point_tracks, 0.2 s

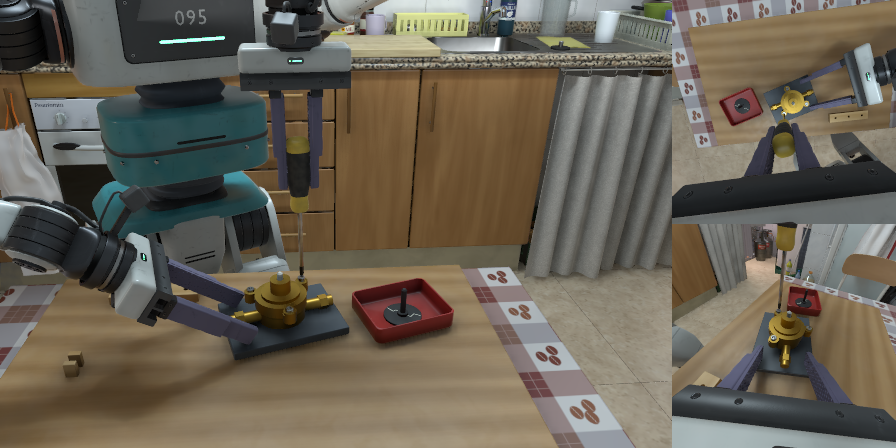R -131 122 741, 75 41 52, 35 42 -84, 76. L -49 -61 713, 0 90 44, -99 5 -10, 28. Base. Camera 484, 0 -89 -45
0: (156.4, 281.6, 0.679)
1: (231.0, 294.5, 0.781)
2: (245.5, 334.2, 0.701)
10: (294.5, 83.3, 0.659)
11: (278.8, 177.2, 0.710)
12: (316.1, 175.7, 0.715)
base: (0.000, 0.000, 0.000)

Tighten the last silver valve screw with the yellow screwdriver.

0: (156.6, 287.2, 0.683)
1: (229.6, 300.8, 0.786)
2: (244.1, 340.9, 0.706)
10: (295.6, 86.7, 0.661)
11: (290.7, 180.7, 0.710)
12: (305.2, 178.5, 0.717)
